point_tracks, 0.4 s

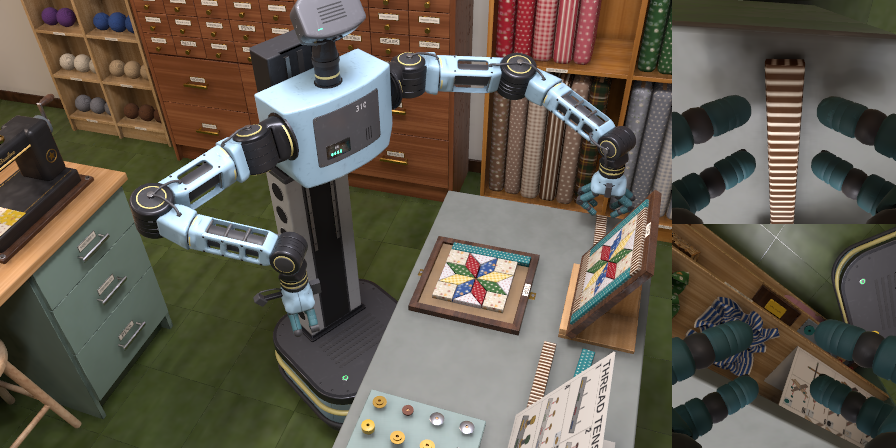R -75 227 1552, 10 76 64, -27 -60 75, 30, tips 19 -23 109, 19 23 109, -19 23 109, -19 -23 109. L 696 -27 1803, 10 76 64, 94 14 -32, 32, tips 19 24 109, 19 -24 110, -19 -24 110, -19 24 110. Base. Camera 1250, -10 -76 -64
0: (294.5, 286.8, 1.474)
1: (304.4, 332.2, 1.533)
2: (299.1, 316.3, 1.570)
3: (0.019, -0.023, 0.109)
4: (0.019, 0.023, 0.109)
5: (-0.019, 0.023, 0.109)
6: (-0.019, -0.023, 0.109)
10: (609.1, 175.9, 1.726)
11: (612.6, 214.2, 1.795)
12: (591.4, 211.4, 1.811)
13: (0.019, 0.024, 0.109)
14: (0.019, -0.024, 0.110)
15: (-0.019, -0.024, 0.110)
16: (-0.019, 0.024, 0.110)
base: (0.000, 0.000, 0.000)

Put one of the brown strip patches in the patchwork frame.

0: (294.5, 286.7, 1.474)
1: (304.4, 332.2, 1.533)
2: (299.0, 316.4, 1.570)
6: (-0.019, -0.024, 0.109)
10: (606.9, 193.2, 1.704)
11: (610.6, 231.3, 1.773)
12: (589.1, 228.4, 1.790)
15: (-0.019, -0.025, 0.110)
